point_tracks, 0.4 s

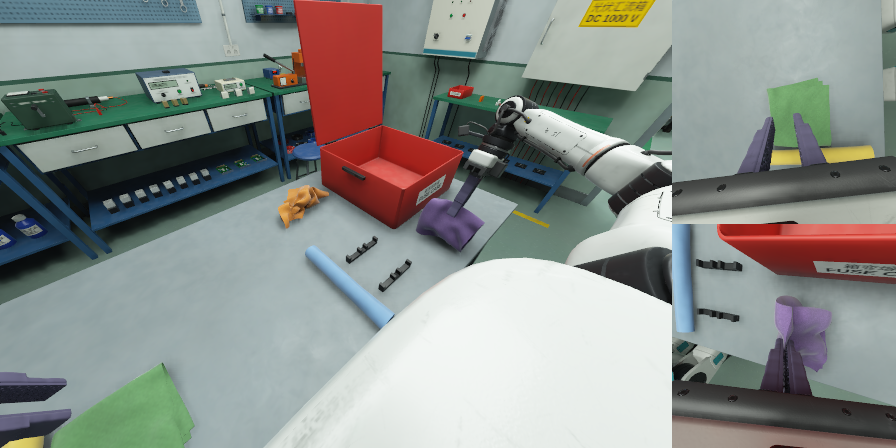R 331 -35 629, -29 82 49, 70 -16 69, 4. L -341 215 265, 4 58 81, 68 58 -45, 30. Base. Head -42 42. Camera 1307, 0 -74 -67
0: (478.3, 170.4, 0.571)
1: (451.2, 211.0, 0.621)
2: (454.1, 210.0, 0.637)
10: (-128.7, 417.7, 0.167)
11: (48.6, 425.4, 0.254)
12: (44.2, 385.4, 0.276)
base: (0.000, 0.000, 0.000)
head: (-0.731, 0.734)

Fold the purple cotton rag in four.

0: (470.4, 184.6, 0.587)
1: (443.2, 223.2, 0.627)
2: (445.5, 222.7, 0.643)
10: (-128.3, 418.0, 0.167)
11: (48.8, 425.6, 0.254)
12: (44.3, 385.6, 0.276)
head: (-0.730, 0.735)
